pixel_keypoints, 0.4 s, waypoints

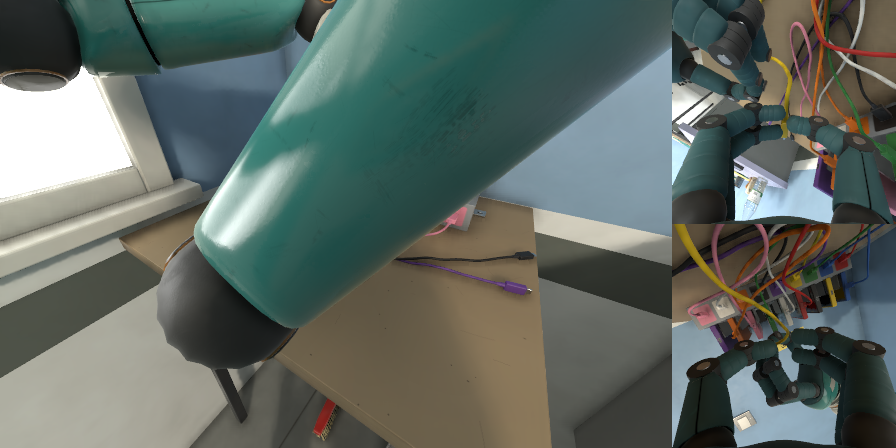R 15 -45 342, 28 -35 89, -89 -45 11, 14, tips 0 -16 129, 12 15 130, -12 15 131. L 57 -58 353, 34 93 15, 10 -19 98, 1, tips 0 11 129, 12 -6 130, -12 -8 130. Base. Head 29 32. Camera 252, 0 -85 -53

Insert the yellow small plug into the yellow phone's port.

R481456354537470396516441415t500500501i500500501m500500500 L511314500538439494539439506t500485490i500513492m500512493 B500500500
